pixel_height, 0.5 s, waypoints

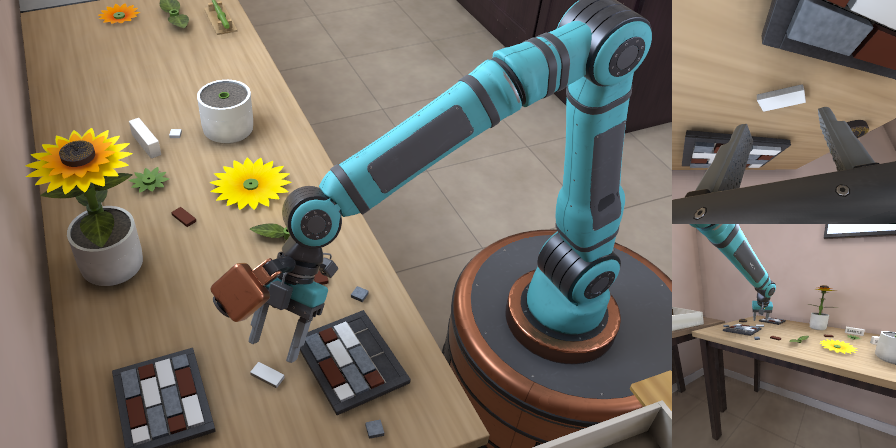R -104 959 716, -28 83 -49, 86 0 -51, 63. Camera 1017, 0 69 72, 100 0 0

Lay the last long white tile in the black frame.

R266368021
